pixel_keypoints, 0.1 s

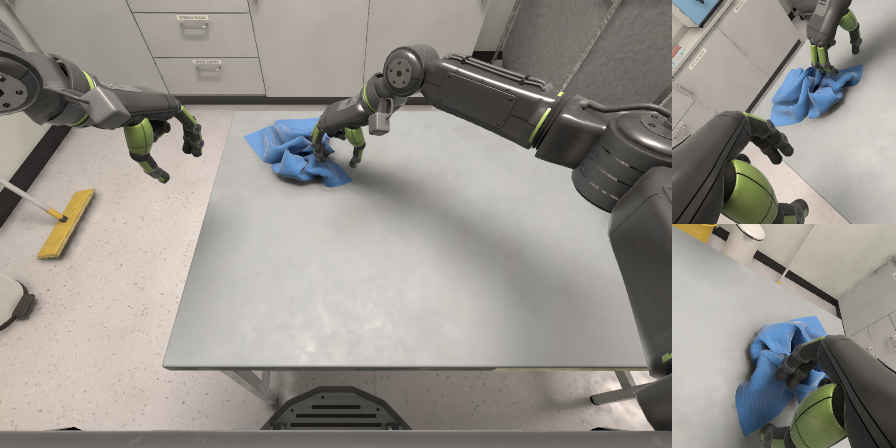R 5 -131 646, -1 56 83, -94 -28 18, 46, tips 15 16 125, 24 77 125, 6 77 125, -10 40 66, -21 39 60. L -233 -93 475, 0 57 82, -43 74 -52, 45, tips 15 -17 124, 24 -77 125, 7 -77 125, -10 -40 66, -22 -40 59. Base. Head 0 55. Camera 1327, 0 -57 -82

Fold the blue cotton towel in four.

R501325507517408506483395507t499500499i500500500m500501500r500500500l500500500 L299291500326424503355384498t500500500i500500500m500500500r500500500l500500500 B500500500
